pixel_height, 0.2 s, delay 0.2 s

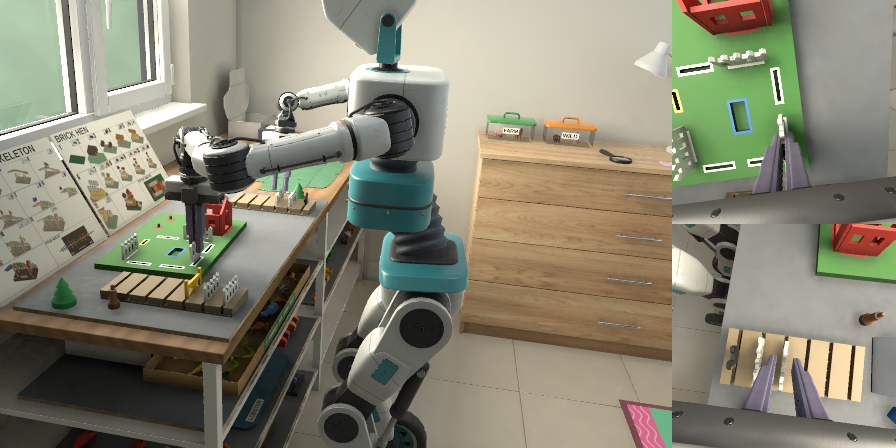R -146 562 1864, -5 97 -25, -98 0 20, 24. L -306 578 1391, 0 100 0, 99 0 -15, 5. Base. Camera 641, 2 34 94, 100 -5 0

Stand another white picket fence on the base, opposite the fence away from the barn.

R279194051500500500500 L196251048500500500495 B500500500
